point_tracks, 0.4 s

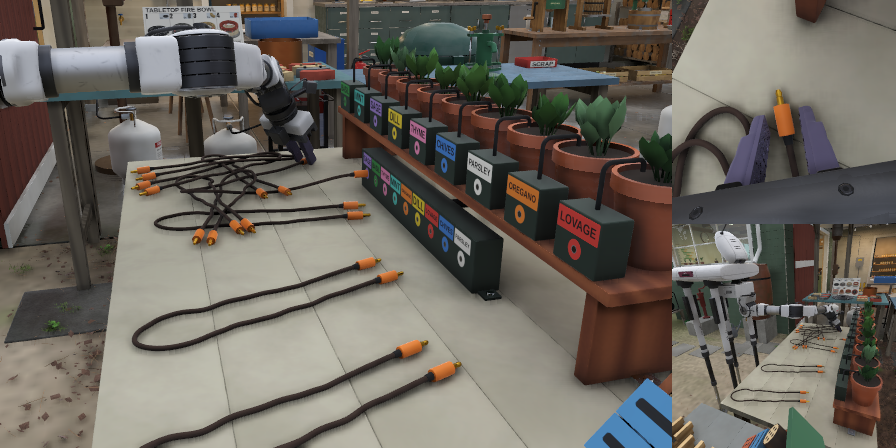R -70 -147 1420, 32 64 70, 79 22 -57, 27. Base. Camera 388, 0 -93 -36
0: (282.8, 114.5, 1.337)
1: (295.2, 154.2, 1.434)
2: (311.7, 157.7, 1.407)
base: (0.000, 0.000, 0.000)

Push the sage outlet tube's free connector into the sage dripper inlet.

0: (282.8, 115.2, 1.338)
1: (299.9, 155.8, 1.427)
2: (307.0, 157.3, 1.415)
